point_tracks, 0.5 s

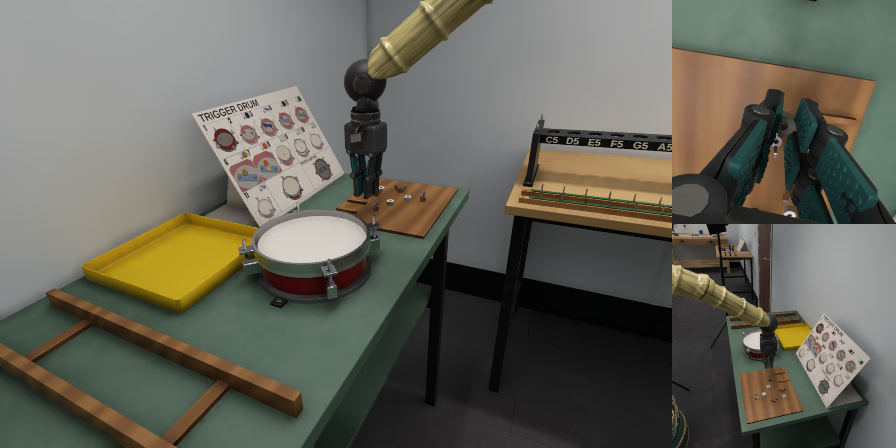R 70 -84 935, 4 90 44, -81 -23 55, 13. Base. Camera 417, -6 -90 -44
0: (364.8, 134.3, 0.882)
1: (371.6, 187.6, 0.926)
2: (359.3, 185.0, 0.944)
base: (0.000, 0.000, 0.000)

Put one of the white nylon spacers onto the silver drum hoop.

0: (340.7, 104.5, 0.807)
1: (347.6, 163.3, 0.855)
2: (339.4, 162.2, 0.865)
